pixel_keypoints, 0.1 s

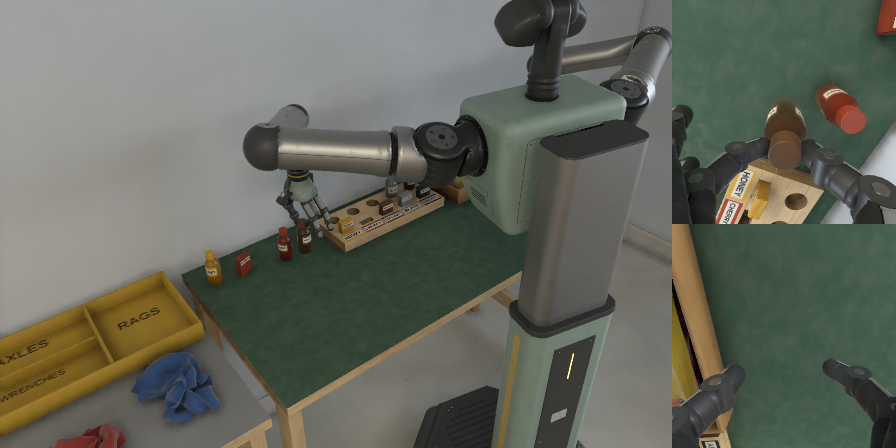R 599 -197 1869, 6 82 57, 57 44 -69, 61, tips 0 -40 145, 23 101 131, 0 39 147, -23 103 129. L -93 -6 1666, 5 82 57, -81 -30 50, 20, tips 0 21 144, 23 -78 145, 0 -17 146, -23 -78 145. Base. Camera 1083, -6 -82 -57

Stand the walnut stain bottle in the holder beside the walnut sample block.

R693353500677397502699414499i500502498m500501500r500500500 L468427518468479516475483520t500485494i500500500m500522490r500500500 B500500500
